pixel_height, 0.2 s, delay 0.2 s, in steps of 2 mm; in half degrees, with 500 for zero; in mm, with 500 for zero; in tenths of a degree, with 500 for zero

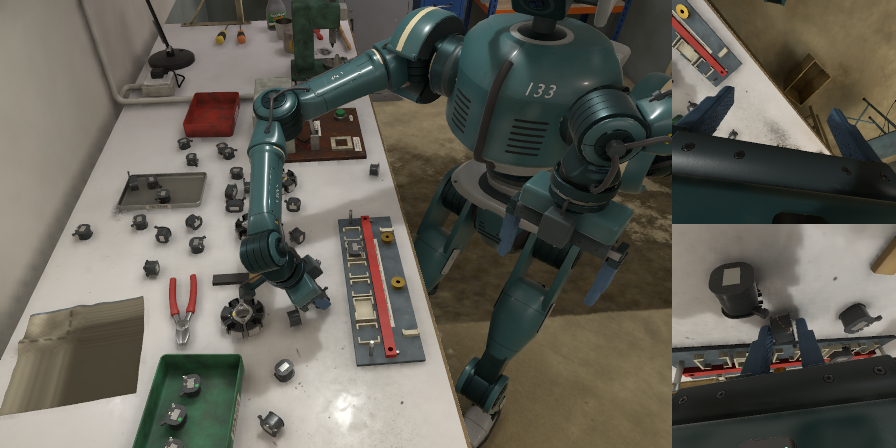R -36 745 616, 41 87 28, -47 -6 88, 28. L 271 468 431, 0 100 0, 71 0 -71, 110. Base. Camera 1568, 0 67 74, 100 1 0

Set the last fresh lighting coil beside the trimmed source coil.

R317294415500500500508 B500500500
